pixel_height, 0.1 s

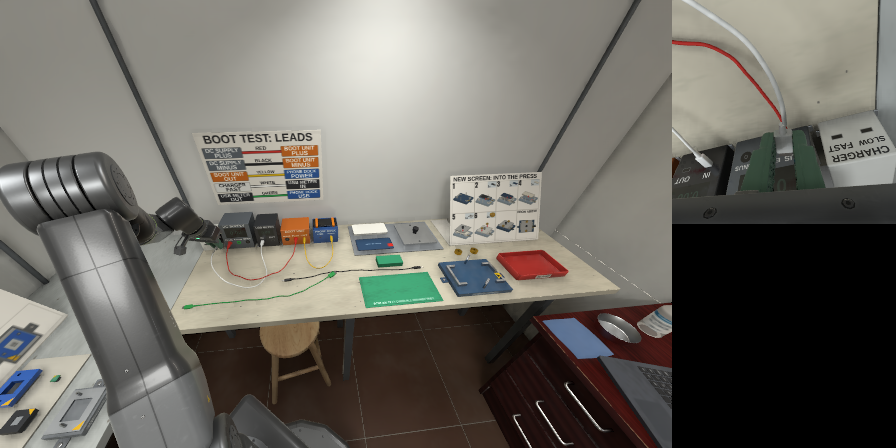R -450 571 634, 6 92 39, -99 1 13, 15. Base. Camera 667, 0 60 80, 100 0 0

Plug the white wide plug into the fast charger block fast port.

R210247071500488501485 B500500500
